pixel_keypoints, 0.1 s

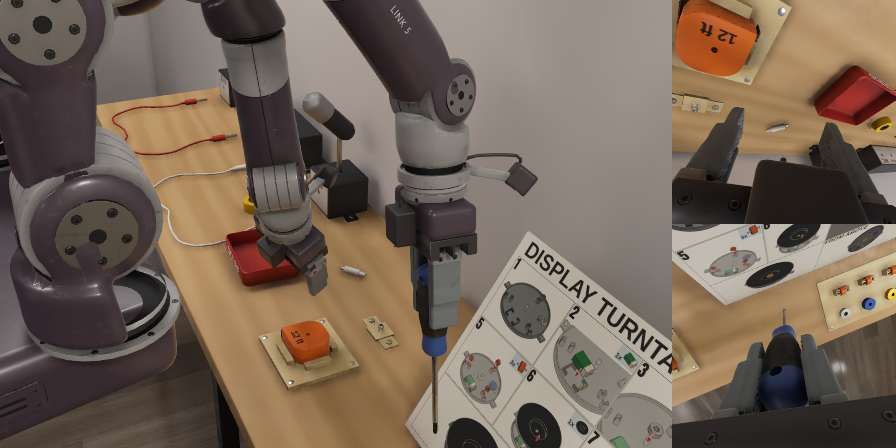R 102 85 766, 6 94 35, 27 32 -91, 33. L -55 62 1080, 7 50 86, -68 -61 41, 74. Base. Camera 1589, 1 -85 -52

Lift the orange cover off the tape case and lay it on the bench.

R596456500593614482602627519 L425515481438543486475602474 B500500500
